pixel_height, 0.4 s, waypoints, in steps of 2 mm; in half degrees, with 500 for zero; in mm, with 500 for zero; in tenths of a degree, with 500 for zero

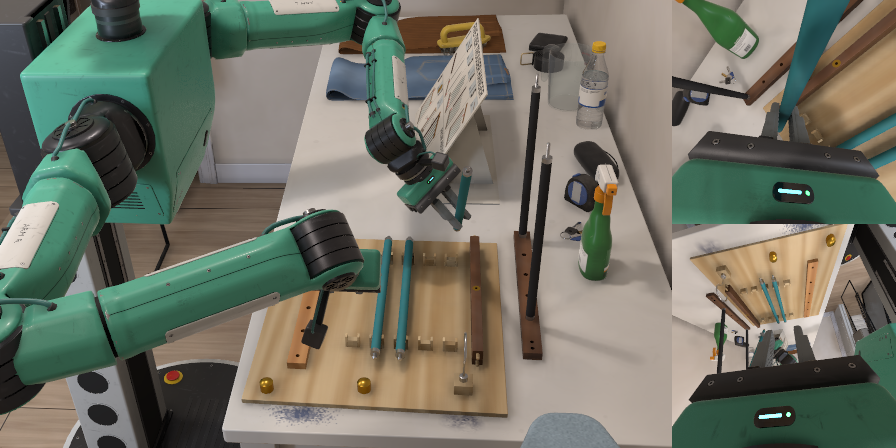R -24 712 888, 7 76 64, -99 0 12, 29. L 189 886 1291, 61 78 -11, -70 47 -53, 15. Base. Camera 1757, -3 57 82, 100 5 0

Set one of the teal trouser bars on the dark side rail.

R344284522 L479206443456462484486 B500500500
